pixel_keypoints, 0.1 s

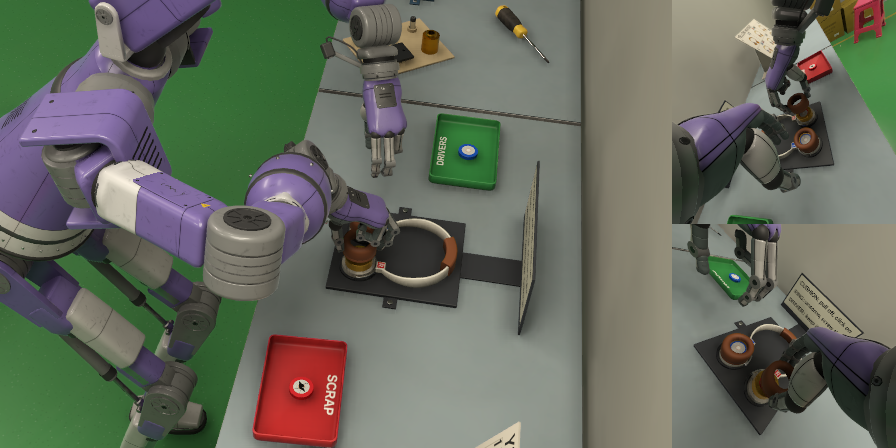R 39 30 1612, -4 68 73, 98 -12 16, 48, tips 15 15 124, 24 78 125, 7 79 125, -10 43 56. L 67 -117 1687, -3 69 73, -22 -71 66, 56, tips 15 -11 124, 24 -82 125, 6 -82 125, -10 -40 66. Base. Camera 1274, 3 -68 -73

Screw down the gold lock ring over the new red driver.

R528451508508529508539525507t504543486i497477495m499479494r500500500 L545295516530355515552397516t500500500i500500500m500500501r500500500 B500500500
